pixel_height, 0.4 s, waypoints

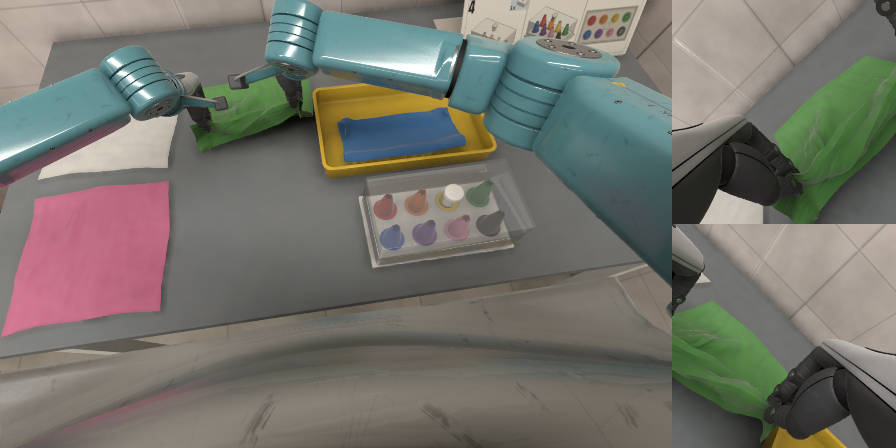R -80 455 467, 0 100 3, -17 -3 99, 0, tips 16 34 124, 21 46 124, 5 44 124. L -256 495 440, -1 100 3, 21 3 -98, 0, tips 16 -38 125, 21 -50 126, 5 -48 125. Base. Head -9 66. Camera 546, 0 91 41, 100 0 0

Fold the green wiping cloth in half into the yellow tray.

R291089107501501500500t502530486i496480490m501493495 L197111079500504500500t504465482i497523488m500511493 B500500500 E500500
